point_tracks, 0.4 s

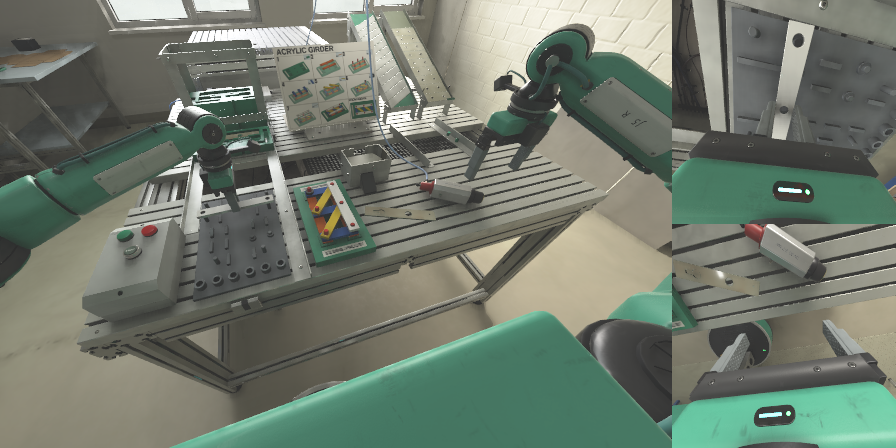R 350 -123 519, 0 67 74, 95 -22 20, 110. L -274 -56 635, 1 68 73, 34 69 -64, 25. Camera 480, 0 -68 -74
0: (524.7, 112.0, 0.431)
1: (467.9, 172.7, 0.507)
2: (516.1, 162.4, 0.532)
10: (217.4, 164.3, 0.547)
11: (234.5, 207.8, 0.620)
12: (233.5, 197.4, 0.649)

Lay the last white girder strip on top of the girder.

0: (524.7, 112.0, 0.431)
1: (467.9, 172.7, 0.507)
2: (516.0, 162.4, 0.532)
10: (228.2, 156.0, 0.528)
11: (245.1, 198.7, 0.610)
12: (242.4, 194.5, 0.622)
